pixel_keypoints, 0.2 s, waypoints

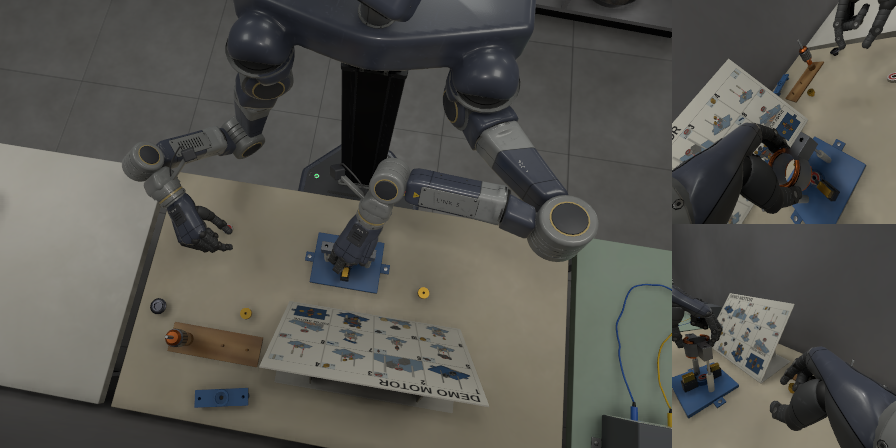R -243 32 1030, 61 37 70, 17 80 -57, 15, tips 15 26 124, 15 68 125, 6 44 74, -10 40 66, -21 39 59. L 27 58 1026, 2 27 96, 57 -79 21, 49, tips 16 -14 124, 24 -77 125, 6 -78 125, -10 -43 56, -22 -42 50. Base. Camera 2010, -1 -27 -96

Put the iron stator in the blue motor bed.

R346489500391508502391531498t500500500i500500500m500500500r500500500l500500500 L511525540518529534504557537t503464490i498518496m500518495r500501500l500500500 B501500500
